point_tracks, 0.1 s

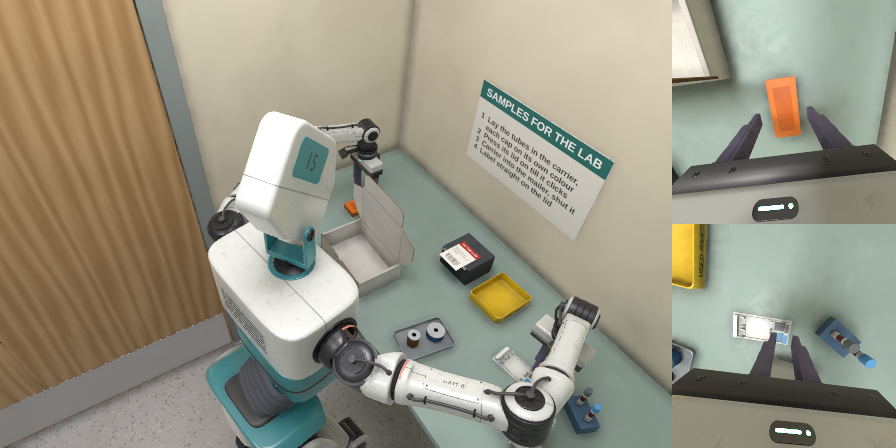R 523 371 1212, 1 69 72, 63 56 -54, 28. L 101 -111 1693, 0 70 71, -51 -61 61, 84. Base. Camera 1196, 0 -70 -71
0: (558.1, 346.1, 1.125)
1: (534.7, 363.5, 1.225)
2: (551.0, 377.2, 1.199)
10: (365.1, 164.6, 1.607)
11: (355.8, 183.2, 1.724)
12: (371.9, 200.1, 1.661)
base: (0.000, 0.000, 0.000)

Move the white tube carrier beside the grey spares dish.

0: (557.4, 347.0, 1.127)
1: (534.2, 364.9, 1.226)
2: (550.5, 378.7, 1.199)
10: (365.1, 164.6, 1.607)
11: (355.8, 183.2, 1.724)
12: (371.8, 200.2, 1.661)
